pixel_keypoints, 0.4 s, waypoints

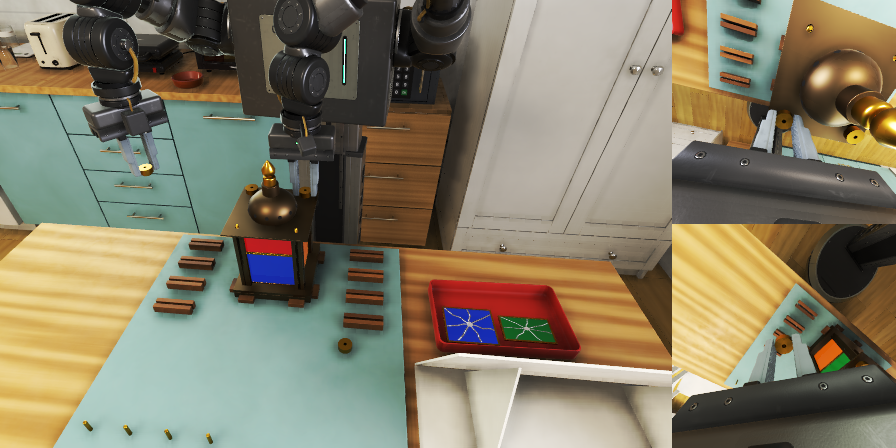R -347 -106 713, -1 78 63, 71 -44 55, 23. L -59 -68 749, -1 78 63, -100 -5 5, 22. Base. Camera 610, 1 -78 -63

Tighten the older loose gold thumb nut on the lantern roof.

R287314499303414508314408490 L465357499456441507480449491 B500500500
